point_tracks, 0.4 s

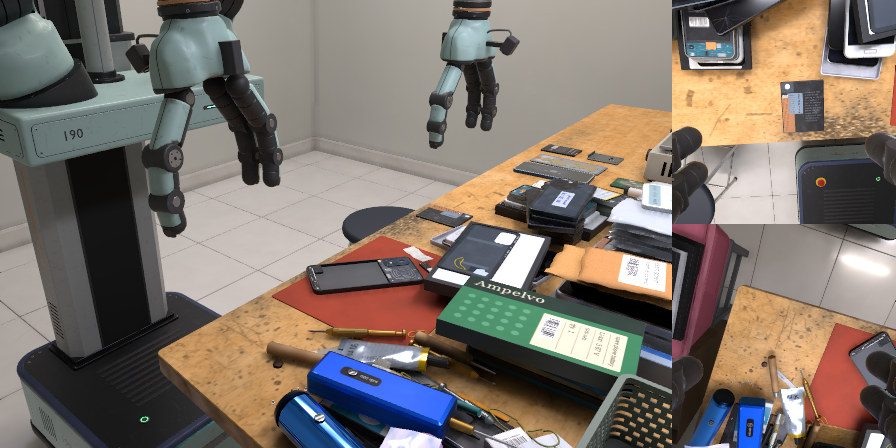R -125 -38 603, 9 92 37, 45 -37 81, 128, tips 0 -76 177, 15 75 179, -15 75 179. L 214 -170 962, -1 91 41, -64 31 -70, 128, tips 0 76 177, 15 -75 178, -15 -75 178. Camera 399, 1 -91 -41
0: (200.4, 75.5, 0.558)
1: (173.1, 212.5, 0.543)
2: (258.5, 168.4, 0.663)
3: (0.000, -0.076, 0.177)
4: (0.015, 0.075, 0.179)
5: (-0.015, 0.075, 0.179)
10: (465.9, 53.7, 0.913)
11: (436.7, 133.8, 0.910)
12: (477.9, 117.7, 1.015)
13: (0.000, 0.076, 0.177)
14: (0.015, -0.075, 0.178)
15: (-0.015, -0.075, 0.178)

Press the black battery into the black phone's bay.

0: (224.8, 109.8, 0.570)
1: (221.3, 246.1, 0.547)
2: (277.4, 194.1, 0.677)
3: (0.000, -0.076, 0.176)
4: (0.015, 0.073, 0.177)
5: (-0.015, 0.073, 0.177)
10: (452.7, 76.3, 0.919)
11: (424.2, 155.9, 0.916)
12: (465.9, 138.0, 1.019)
13: (0.000, 0.076, 0.178)
14: (0.015, -0.073, 0.178)
15: (-0.015, -0.073, 0.178)
